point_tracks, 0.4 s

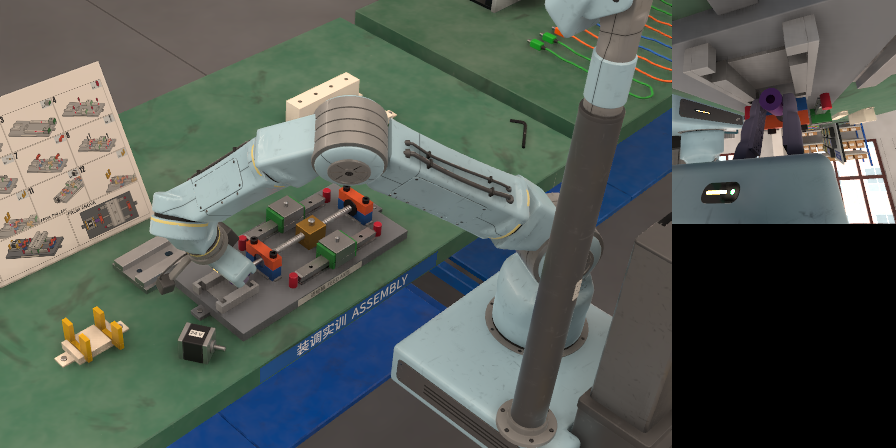R -172 75 1745, 32 45 83, -71 -47 52, 20. Base. Camera 1217, 4 -77 -63
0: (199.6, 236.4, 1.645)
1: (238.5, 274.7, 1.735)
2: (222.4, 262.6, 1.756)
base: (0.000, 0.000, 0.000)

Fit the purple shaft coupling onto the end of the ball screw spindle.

0: (201.7, 234.3, 1.648)
1: (236.2, 269.6, 1.743)
2: (228.2, 263.6, 1.753)
